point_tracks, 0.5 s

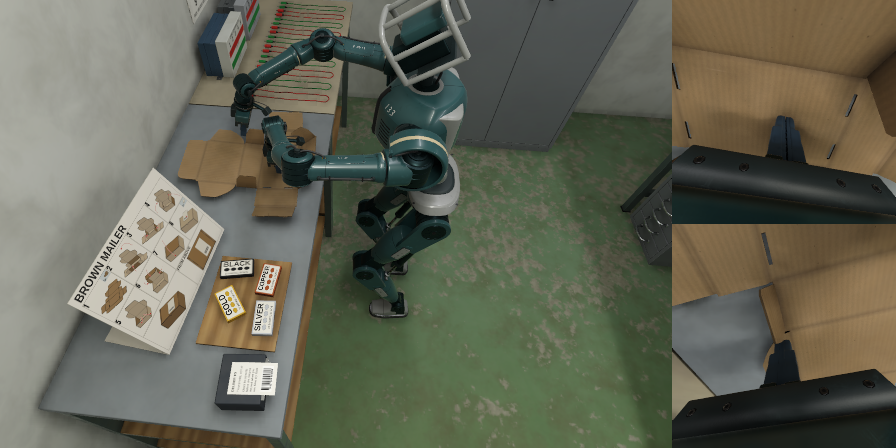R -346 -345 1527, -20 56 80, -2 82 -58, 0. L -206 -199 1482, -2 55 83, -9 83 -55, 0. Base. Camera 1965, 0 -58 -81
0: (243.1, 105.6, 1.431)
1: (243.0, 129.2, 1.533)
2: (242.3, 132.9, 1.521)
10: (274.9, 144.9, 1.382)
11: (278.0, 170.4, 1.476)
12: (278.9, 166.3, 1.487)
base: (0.000, 0.000, 0.000)

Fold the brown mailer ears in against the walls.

0: (259.3, 101.4, 1.413)
1: (255.3, 125.1, 1.513)
2: (254.6, 128.9, 1.501)
10: (275.8, 148.2, 1.393)
11: (278.8, 174.0, 1.486)
12: (279.9, 168.8, 1.500)
